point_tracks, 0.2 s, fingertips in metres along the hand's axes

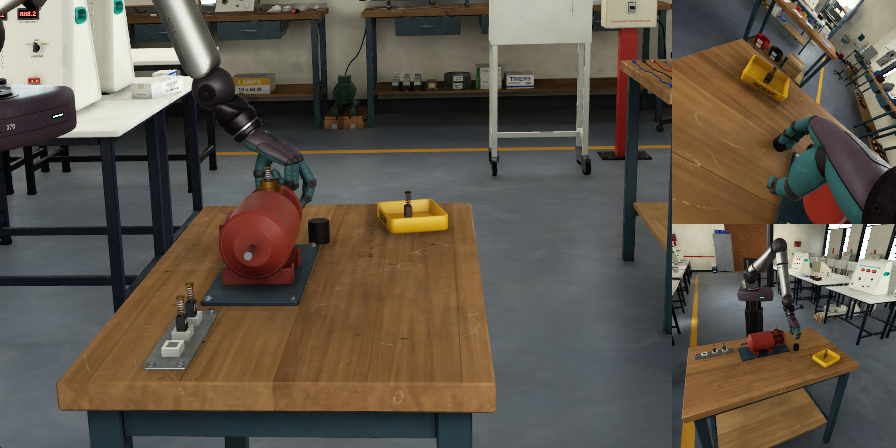R -95 -43 2024, 3 97 24, 100 -1 -9, 52, tips 15 13 125, 24 80 125, 6 80 125, -10 40 66, -21 39 60. Base. Camera 531, -3 -97 -25
0: (279.6, 133.5, 1.995)
1: (262.8, 199.4, 2.028)
2: (302.4, 198.9, 2.021)
3 thumb: (0.015, 0.013, 0.125)
4 index: (0.024, 0.080, 0.125)
5 middle: (0.006, 0.080, 0.125)
6 ring: (-0.010, 0.040, 0.066)
7 little: (-0.021, 0.039, 0.060)
base: (0.000, 0.000, 0.000)

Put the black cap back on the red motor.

0: (295.7, 135.8, 1.983)
1: (278.4, 202.0, 2.016)
2: (318.3, 201.6, 2.010)
4 index: (0.024, 0.081, 0.125)
6 ring: (-0.009, 0.040, 0.066)
7 little: (-0.021, 0.040, 0.059)
